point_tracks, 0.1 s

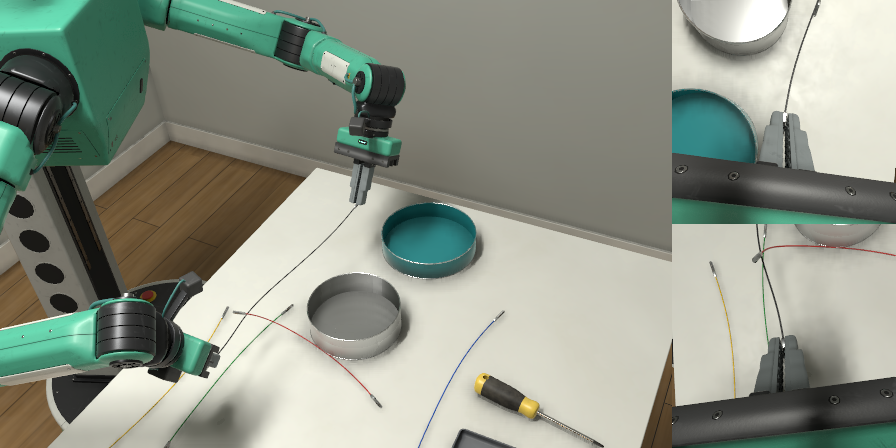R -193 204 1097, 34 32 88, 87 25 -42, 4. L 41 -50 1339, -17 94 29, -85 -29 44, 4. Camera 1706, -9 -77 -64
0: (164.1, 343.6, 0.991)
1: (201.3, 354.8, 1.102)
2: (213.8, 359.9, 1.092)
10: (369.4, 132.9, 1.304)
11: (351.7, 194.4, 1.344)
12: (362.8, 198.0, 1.334)

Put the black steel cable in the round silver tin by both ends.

0: (154.8, 327.7, 0.997)
1: (196.6, 347.9, 1.102)
2: (205.3, 354.1, 1.091)
10: (357.5, 129.1, 1.294)
11: (346.1, 192.0, 1.338)
12: (356.2, 194.0, 1.331)
